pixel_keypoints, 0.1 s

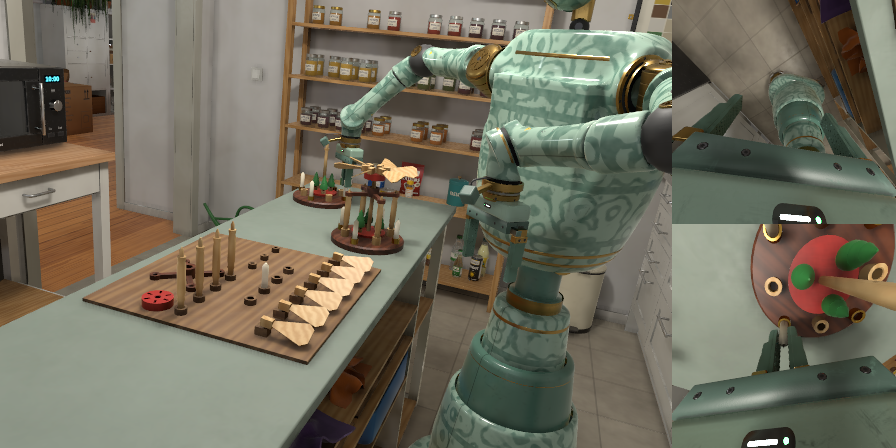R 33 -135 1835, -9 95 30, -41 -31 86, 12. L 274 68 1006, -9 95 31, -39 -31 87, 110. Base. Camera 504, 10 -95 -30

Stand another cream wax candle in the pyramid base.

R513385501510441503508439499 L662459500 B500500500
